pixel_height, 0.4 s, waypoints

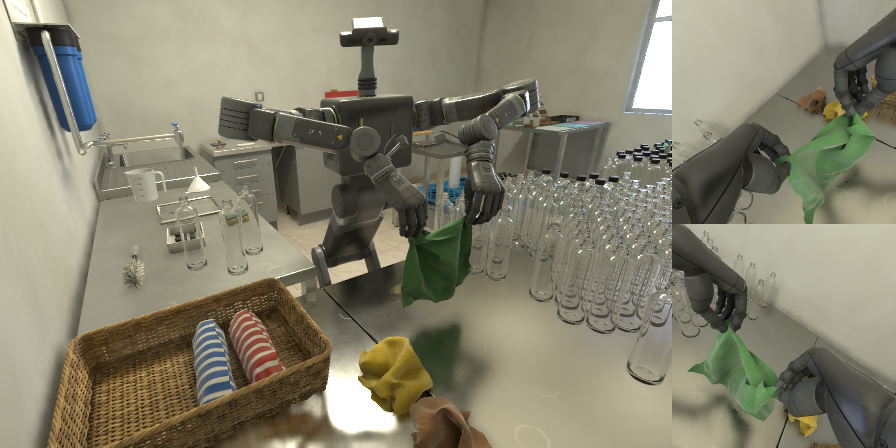R 166 332 767, 17 98 13, 61 0 -79, 0, tips 14 46 122, 20 56 125, 4 54 125, -12 50 122, -27 52 110. L 312 332 813, -19 98 -2, -12 0 99, 0, tips 16 -48 120, 22 -60 126, 4 -57 124, -13 -54 122, -28 -55 109. Base. Camera 604, -2 38 93, 100 4 0

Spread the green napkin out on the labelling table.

Rt504521489i499484493m501493497r500501500l500500500 Lt503481490i498518493m500505498r500500500l500500500 B500500500
